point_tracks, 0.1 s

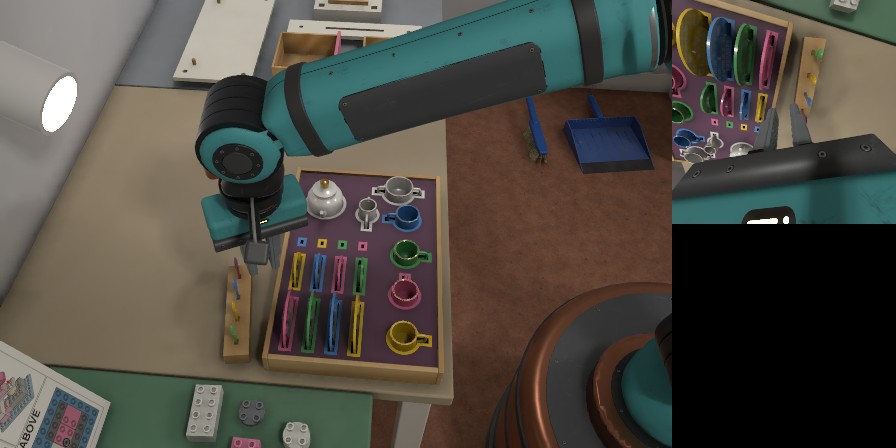R -93 46 790, -1 62 78, -93 28 -23, 18. Camera 731, 0 -64 -77
0: (252.5, 197.8, 0.695)
1: (275.8, 255.4, 0.794)
2: (247.2, 264.1, 0.785)

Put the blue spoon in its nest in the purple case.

0: (220.2, 205.3, 0.701)
1: (249.1, 266.8, 0.794)
2: (219.2, 269.0, 0.792)
